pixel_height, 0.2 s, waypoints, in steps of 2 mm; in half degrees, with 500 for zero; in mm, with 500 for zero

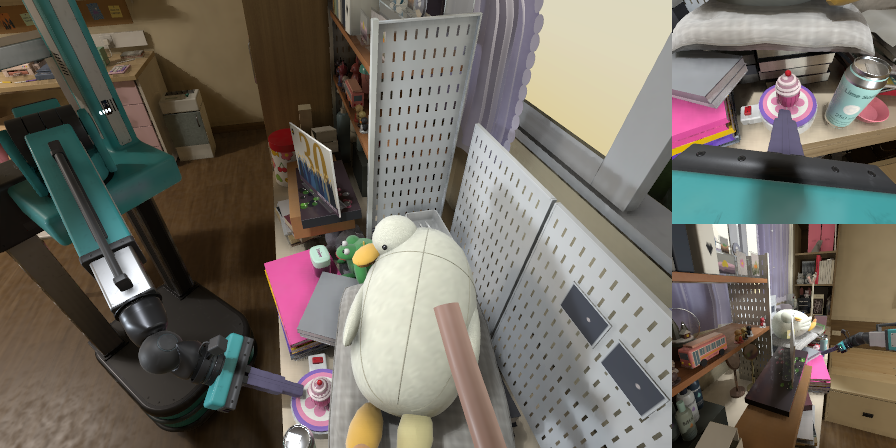R -112 731 320, 82 57 -2, -12 14 -98, 0. Camera 1565, -3 66 75, 100 4 0

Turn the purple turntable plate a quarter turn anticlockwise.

R296398415500500501500
